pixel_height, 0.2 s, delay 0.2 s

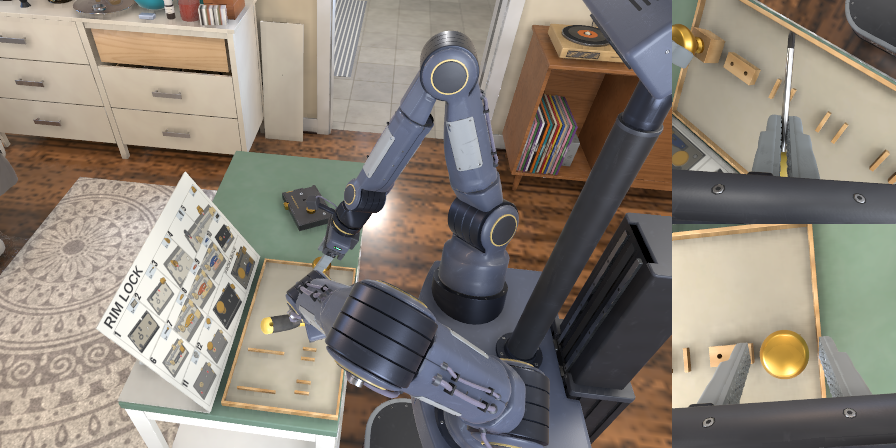R -13 861 780, -40 91 5, 12 0 99, 58. L -21 840 594, 0 89 45, 26 43 -86, 5. Base. Camera 948, 2 69 72, 100 -3 0

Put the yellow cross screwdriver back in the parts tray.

R320257087500500500500 L329323077495412452495 B500500500
